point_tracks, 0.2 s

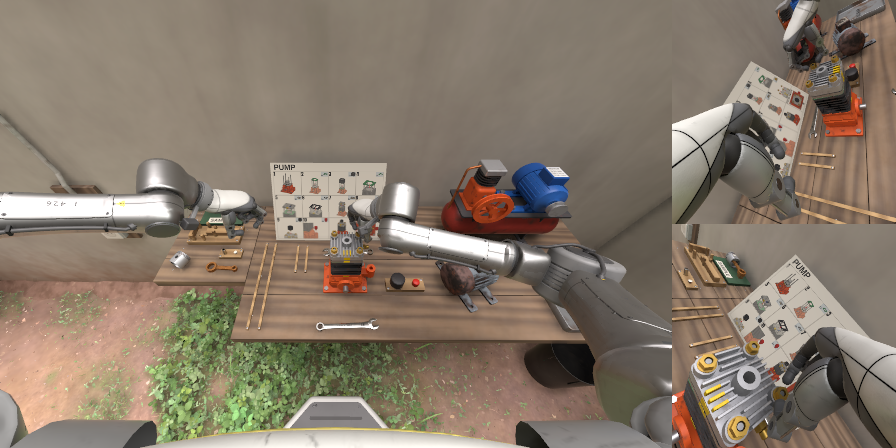R 68 26 722, 1 66 75, -49 -65 58, 11, tips 17 32 122, 18 70 124, 7 47 77, -11 44 68. L -233 17 652, 0 65 76, -79 46 -40, 13, tips 16 -30 122, 18 -72 123, 7 -47 80, -11 -43 71. Base. Head 0 49. Camera 781, 0 -66 -75
0: (360.6, 202.7, 0.632)
1: (360.7, 235.4, 0.713)
2: (355.1, 228.4, 0.731)
3: (0.017, 0.032, 0.122)
4: (0.018, 0.070, 0.124)
5: (0.007, 0.047, 0.077)
6: (-0.011, 0.044, 0.068)
10: (233.7, 196.3, 0.561)
11: (241.9, 232.4, 0.645)
12: (253.5, 226.5, 0.658)
13: (0.016, -0.030, 0.122)
14: (0.018, -0.072, 0.123)
15: (0.007, -0.047, 0.080)
16: (-0.011, -0.043, 0.071)
base: (0.000, 0.000, 0.000)
head: (0.001, 0.850)

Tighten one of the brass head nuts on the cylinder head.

0: (361.1, 202.6, 0.633)
1: (362.3, 234.1, 0.718)
2: (353.5, 229.4, 0.729)
3: (0.016, 0.031, 0.122)
4: (0.018, 0.071, 0.124)
5: (0.006, 0.047, 0.079)
6: (-0.011, 0.044, 0.071)
10: (233.4, 196.3, 0.561)
11: (241.5, 232.4, 0.645)
12: (253.3, 226.4, 0.659)
13: (0.016, -0.029, 0.122)
14: (0.017, -0.072, 0.123)
15: (0.006, -0.048, 0.080)
16: (-0.011, -0.043, 0.072)
